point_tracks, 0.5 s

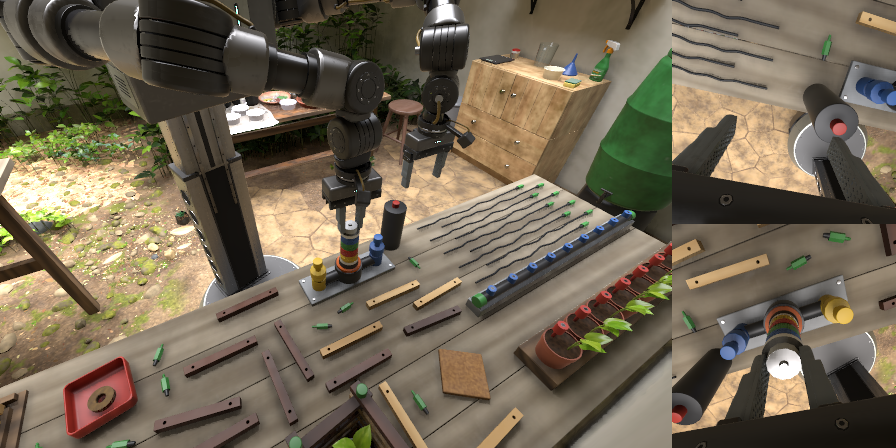R 31 1 671, 0 75 67, -92 26 -29, 31. L 214 -117 770, 0 75 67, -88 31 -35, 90. Camera 627, 0 -74 -67
0: (351.4, 176.8, 0.591)
1: (359.7, 220.4, 0.679)
2: (338.5, 226.3, 0.664)
10: (430.7, 130.8, 0.690)
11: (403.0, 181.9, 0.751)
12: (437.3, 170.6, 0.790)

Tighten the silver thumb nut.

0: (351.2, 177.3, 0.590)
1: (358.2, 226.7, 0.663)
2: (340.0, 220.9, 0.677)
10: (430.7, 131.0, 0.690)
11: (403.1, 182.1, 0.751)
12: (437.4, 170.7, 0.789)
